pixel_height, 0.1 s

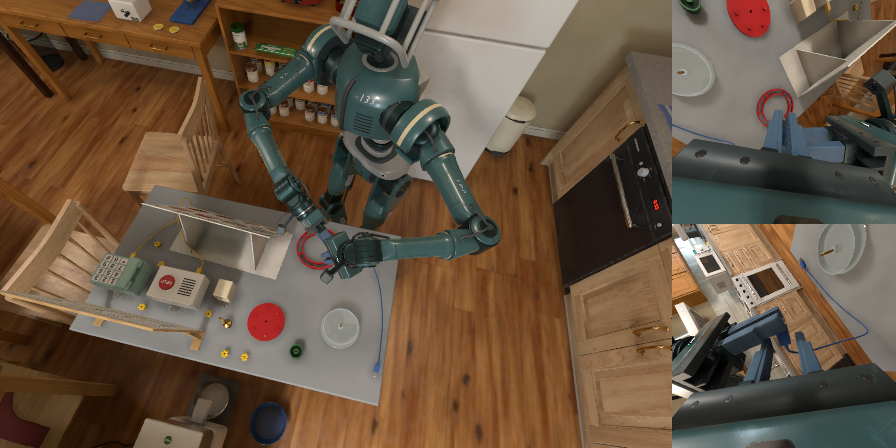R 25 850 387, 62 46 -63, -22 88 42, 32. L 6 851 360, -42 86 29, -43 -47 77, 7. Base. Camera 1151, 3 88 48, 100 -4 0

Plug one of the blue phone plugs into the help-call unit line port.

R334249298499500500500 L326257300500500500493 B500500500
